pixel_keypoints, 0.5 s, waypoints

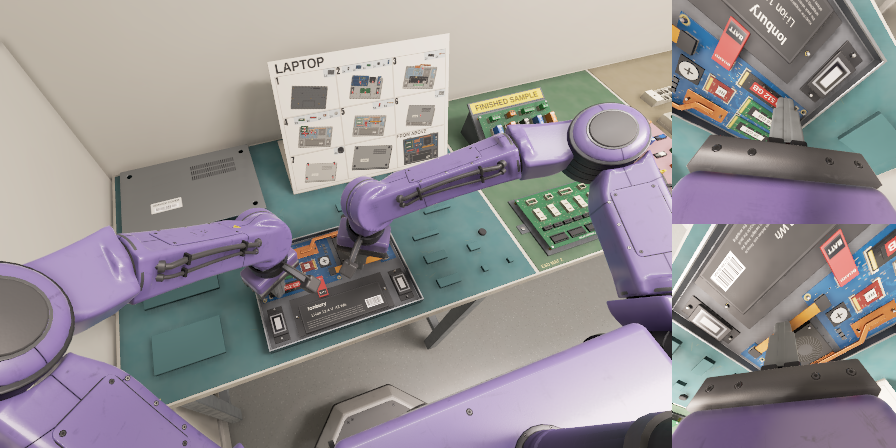R 49 78 761, -2 54 84, -98 -17 8, 0. L -120 132 725, -3 53 84, -66 63 -42, 0. Base. Camera 712, 2 -54 -84

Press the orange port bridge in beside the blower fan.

R526496470526544474516541474 L429544458435592463442581464 B500500500
